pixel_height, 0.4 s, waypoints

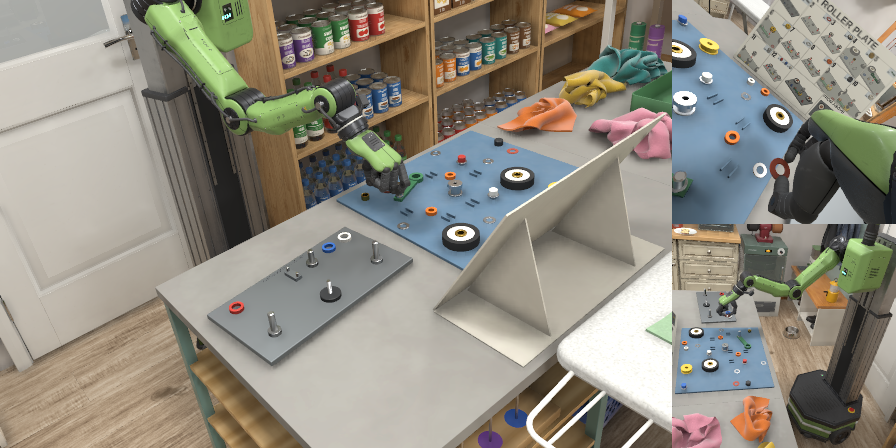R 26 674 1145, -1 100 0, 74 1 -67, 11, tips 18 28 107, 18 64 108, 6 44 65, -10 42 57. Base. Camera 760, -6 54 84, 99 12 0

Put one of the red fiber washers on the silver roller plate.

R386192086500499500497t500501499i501497499m500500502r500500502 B494501365
